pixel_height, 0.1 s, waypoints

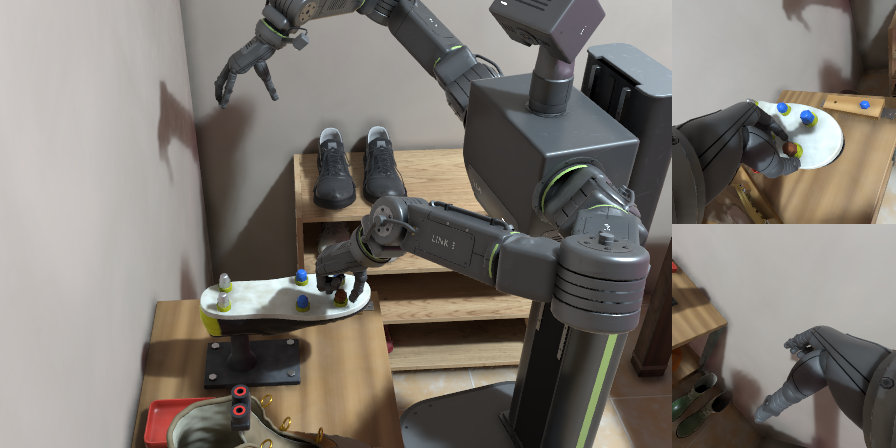R -164 654 1292, 0 100 0, -96 0 -28, 81, tips 13 -10 103, 18 89 104, 3 90 105, -11 90 102, -24 88 86. L 9 783 890, 0 100 0, 90 0 -44, 16, tips 13 -19 104, 12 -59 105, 6 -37 62, -8 -34 55, -18 -33 50. Base. Camera 963, 0 59 81, 100 0 0

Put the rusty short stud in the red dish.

R247098309500500500500 L340291179500492500499t500498500i500502500m500500499r500500500l500500500 B500500500
